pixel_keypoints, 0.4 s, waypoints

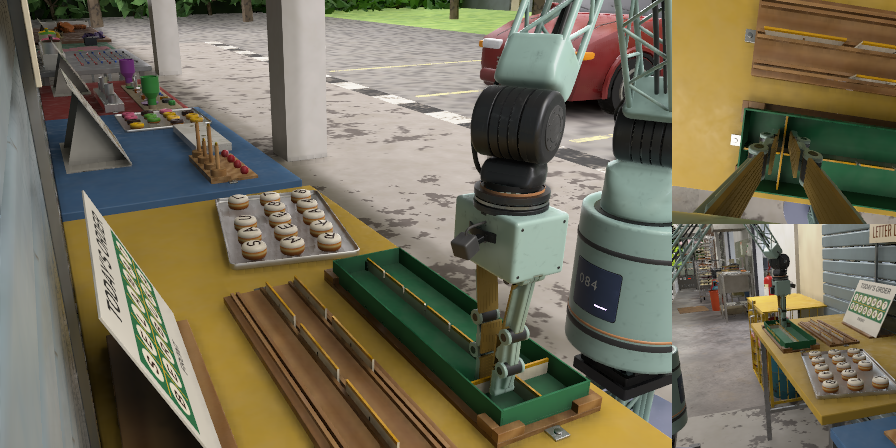R 215 199 857, 1 93 35, -43 -32 85, 20. Camera 532, -1 -93 -36

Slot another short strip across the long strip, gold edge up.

R665579491667710491648688491
